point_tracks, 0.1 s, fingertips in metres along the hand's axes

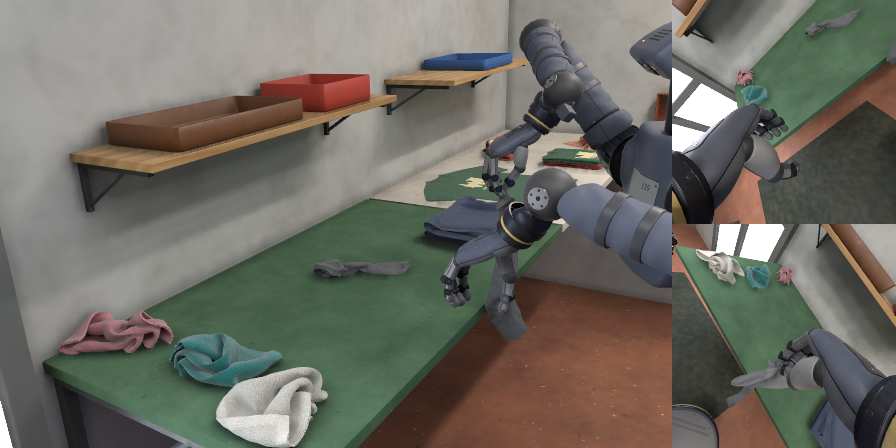R 345 -68 1296, 4 94 33, -100 2 8, 0, tips 14 51 120, 23 55 125, 3 58 125, -13 52 121, -28 53 109. L 235 121 1020, 5 95 32, 77 17 -62, 52, tips 15 -13 124, 21 -80 125, 4 -80 125, -13 -81 122, -27 -83 109. Base. Camera 647, -5 -95 -32
0: (507.2, 131.0, 1.257)
1: (509.6, 189.5, 1.295)
2: (499.6, 189.7, 1.297)
3 thumb: (0.014, 0.051, 0.120)
4 index: (0.023, 0.055, 0.125)
5 middle: (0.003, 0.058, 0.125)
6 ring: (-0.013, 0.052, 0.121)
7 little: (-0.028, 0.053, 0.109)
10: (483.9, 228.2, 0.981)
11: (503.1, 304.5, 0.998)
12: (462.2, 293.7, 1.042)
13 thumb: (0.015, -0.013, 0.124)
14 index: (0.021, -0.080, 0.125)
15 middle: (0.004, -0.080, 0.125)
16 ring: (-0.013, -0.081, 0.122)
17 little: (-0.027, -0.083, 0.109)
base: (0.000, 0.000, 0.000)

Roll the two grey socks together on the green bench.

0: (506.0, 144.1, 1.266)
1: (508.9, 201.8, 1.303)
2: (498.9, 202.0, 1.305)
3 thumb: (0.021, 0.079, 0.100)
4 index: (0.019, 0.034, 0.114)
5 middle: (0.004, 0.045, 0.119)
10: (483.9, 228.0, 0.982)
11: (503.1, 304.3, 0.998)
12: (462.1, 293.5, 1.042)
13 thumb: (0.015, -0.014, 0.124)
15 middle: (0.004, -0.079, 0.125)
